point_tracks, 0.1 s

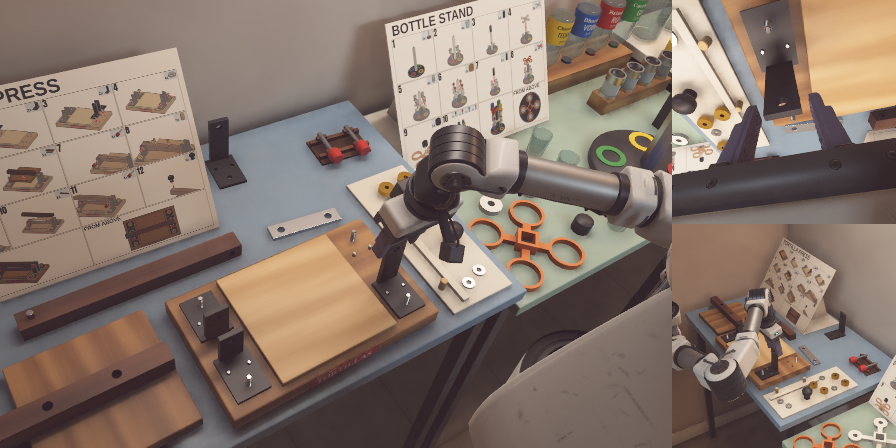R 89 27 985, -25 47 85, -83 35 -44, 50. Base. Camera 1666, 12 -66 -74
0: (424.3, 200.5, 0.884)
1: (413.2, 232.4, 1.001)
2: (376.1, 249.5, 0.970)
base: (0.000, 0.000, 0.000)

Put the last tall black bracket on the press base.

0: (413.0, 178.4, 0.877)
1: (403.4, 213.2, 0.994)
2: (365.5, 229.5, 0.963)
